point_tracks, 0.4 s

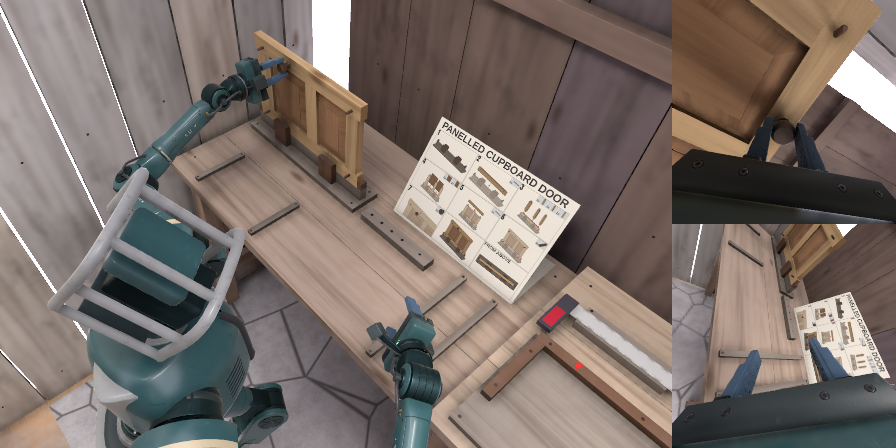R 130 187 1092, -3 -37 93, 46 -83 -31, 67. L -151 -427 1498, 75 -49 44, -21 -81 -55, 30. Base. Camera 1170, 1 -66 -75
0: (409.3, 351.9, 0.981)
1: (389.4, 333.5, 1.106)
2: (410.9, 299.5, 1.079)
10: (243.7, 83.5, 1.446)
11: (277.4, 57.7, 1.485)
12: (282.3, 75.5, 1.512)
base: (0.000, 0.000, 0.000)

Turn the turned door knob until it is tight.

0: (409.3, 351.9, 0.981)
1: (389.4, 333.6, 1.106)
2: (410.9, 299.6, 1.079)
10: (243.9, 83.4, 1.445)
11: (282.1, 62.8, 1.480)
12: (278.4, 71.1, 1.517)
